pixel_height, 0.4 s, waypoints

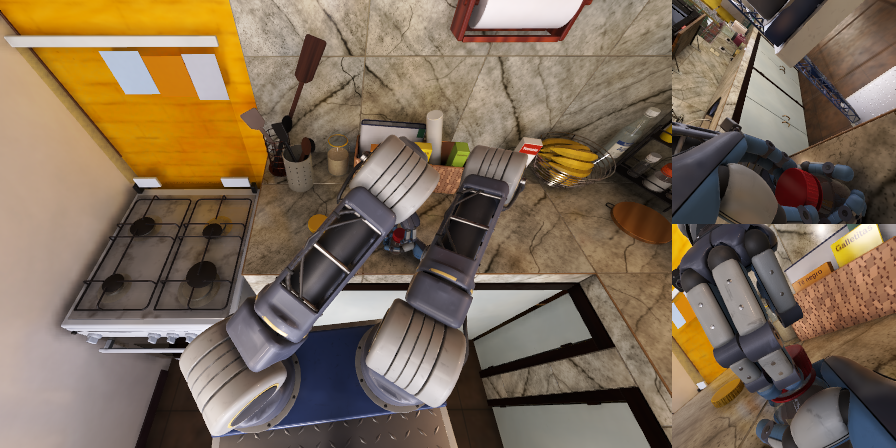R 158 704 432, -98 19 -2, -2 0 100, 10, tips 13 23 103, 18 49 104, 3 42 104, -11 47 101. L 191 655 430, 1 100 0, -49 0 87, 33, tips 13 -14 105, 20 -59 105, 5 -61 105, -9 -36 47. Camera 742, 0 81 58, 100 0 0

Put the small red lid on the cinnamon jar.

R386242037500500500490t500512497i500497500m500499499r501496499 L399234085500583500485t500482497i499508498m500509497r500500500
